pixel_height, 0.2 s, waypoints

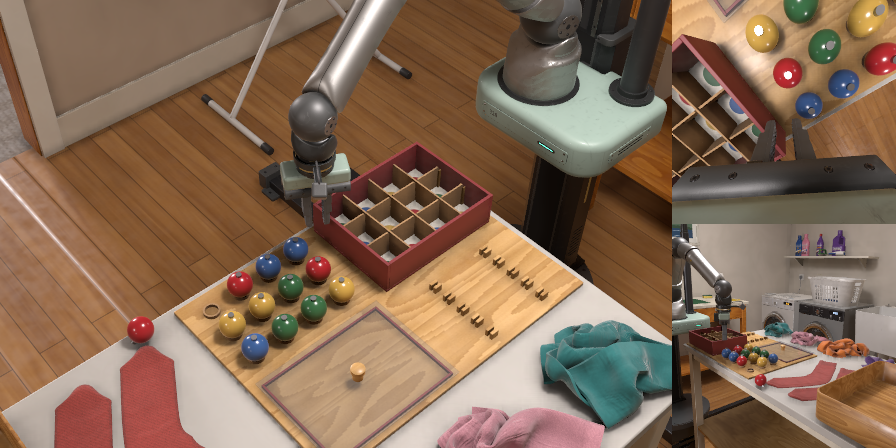R -43 1172 1163, 1 100 0, -98 1 -19, 20. Base. Camera 1275, -1 72 70, 100 1 0

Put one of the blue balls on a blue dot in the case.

R301221101500516501500
